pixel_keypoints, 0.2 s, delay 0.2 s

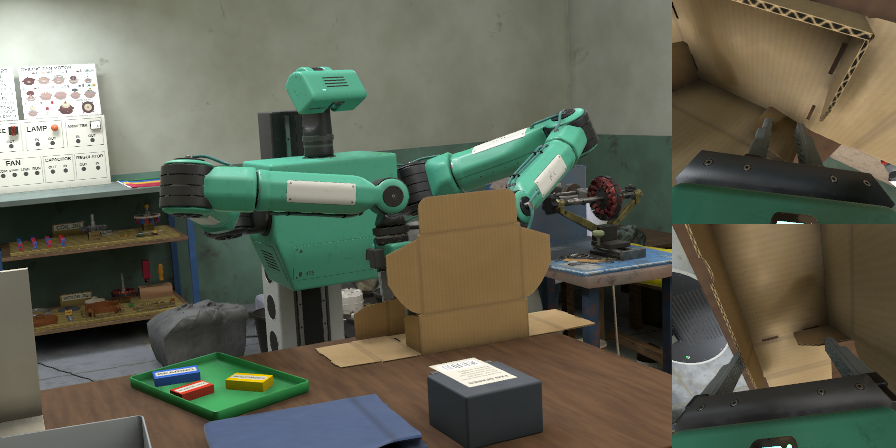R 120 155 1681, 11 99 4, 30 0 -96, 110. L 328 167 1686, -9 93 -36, 90 23 37, 32. Base. Camera 472, -6 -99 -14

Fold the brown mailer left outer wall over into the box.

R556535498550622500575635501 L683536512694630518663618514
